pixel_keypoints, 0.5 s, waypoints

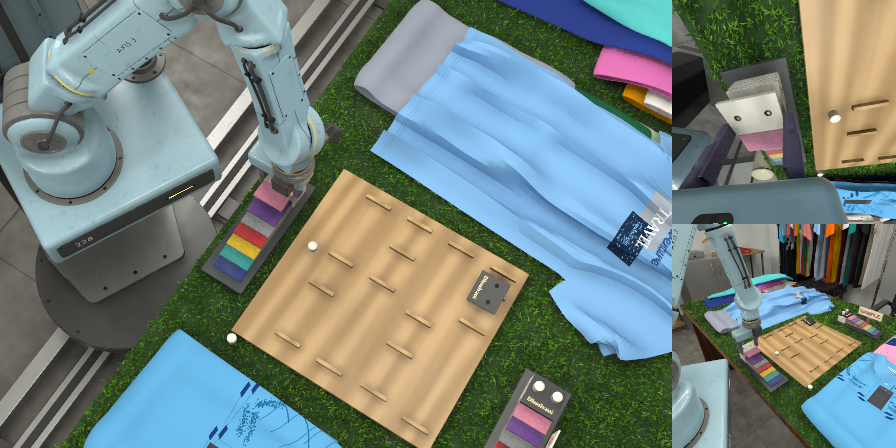R -71 -59 1487, -2 40 92, 85 49 -20, 57. Base. Camera 2179, 2 -39 -92

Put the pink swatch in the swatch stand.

R456403508442438507475465508 B500500500
